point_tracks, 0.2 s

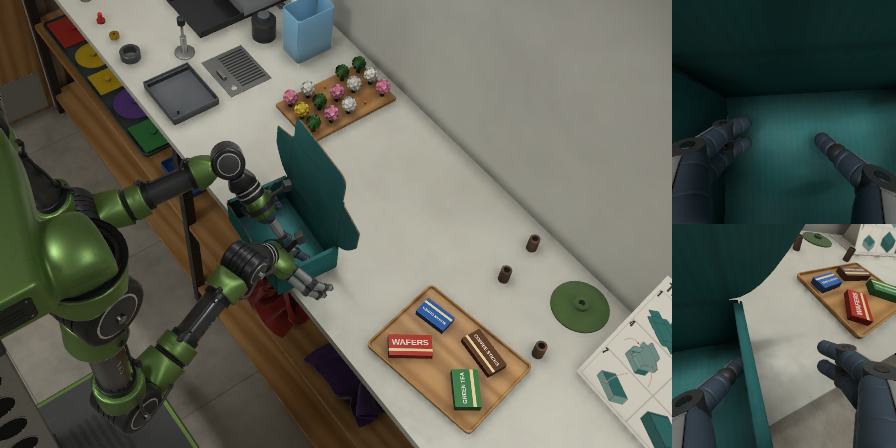R -39 117 1913, 73 36 57, 28 61 -74, 76, tips 0 -49 145, 12 44 147, -12 44 146. L -130 -4 2032, 34 35 87, 40 79 -47, 67, tips 0 42 144, 12 -43 147, -12 -42 145. Base. Camera 1679, 5 -58 -81
0: (275.2, 257.4, 1.844)
1: (311.6, 261.7, 1.949)
2: (323.2, 290.2, 1.877)
3: (0.000, -0.049, 0.145)
4: (0.012, 0.044, 0.147)
5: (-0.012, 0.044, 0.146)
10: (258.2, 202.4, 1.927)
11: (286.4, 236.0, 2.011)
12: (272.8, 206.6, 2.052)
13: (0.000, 0.042, 0.144)
14: (0.012, -0.043, 0.147)
15: (-0.012, -0.042, 0.145)
base: (0.000, 0.000, 0.000)

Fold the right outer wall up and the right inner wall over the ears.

0: (276.8, 257.8, 1.843)
1: (314.3, 264.4, 1.942)
2: (323.8, 288.4, 1.881)
3: (0.000, -0.028, 0.143)
10: (257.7, 206.4, 1.942)
11: (285.4, 240.4, 2.027)
12: (271.3, 210.0, 2.069)
13: (0.000, 0.044, 0.145)
15: (-0.012, -0.043, 0.147)
